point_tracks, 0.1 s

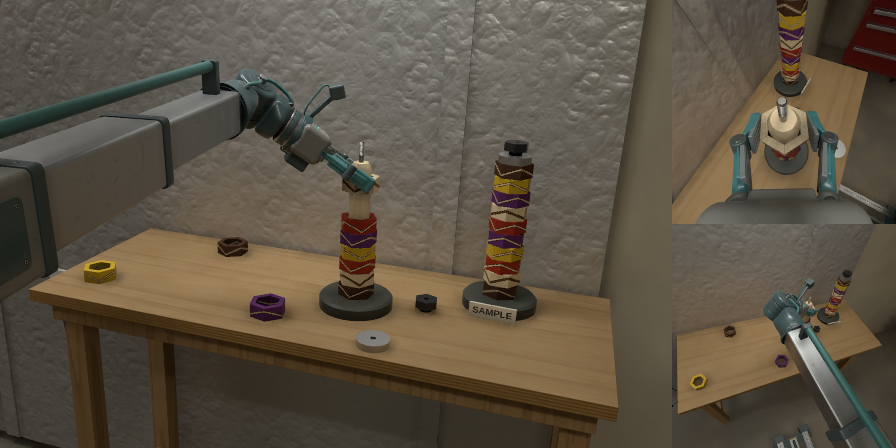R 44 -77 1114, 80 52 29, 14 31 -94, 55. Camera 506, 3 -95 -31
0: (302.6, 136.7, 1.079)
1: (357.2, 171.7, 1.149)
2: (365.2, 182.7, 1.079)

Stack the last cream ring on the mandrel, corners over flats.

0: (302.1, 160.8, 1.091)
1: (356.4, 194.9, 1.157)
2: (363.4, 205.7, 1.095)
